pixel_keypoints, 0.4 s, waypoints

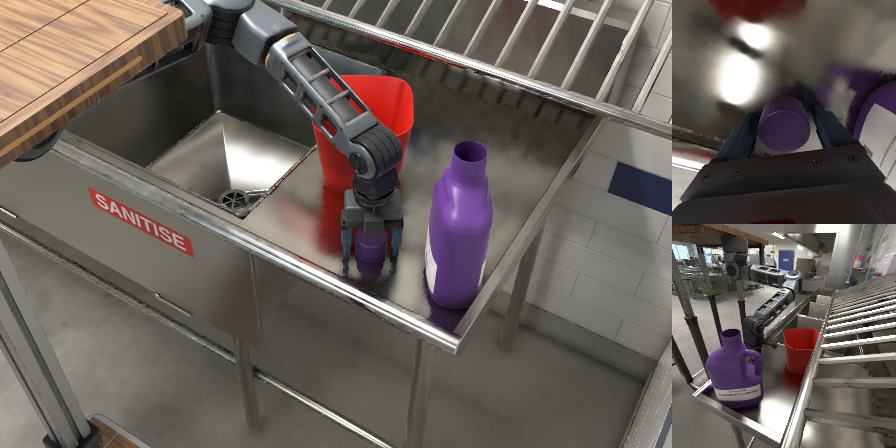R 64 41 1367, 1 70 72, 100 -2 1, 76. Camera 1891, -1 -70 -72

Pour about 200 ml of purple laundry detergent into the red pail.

R536435476507509477561508477
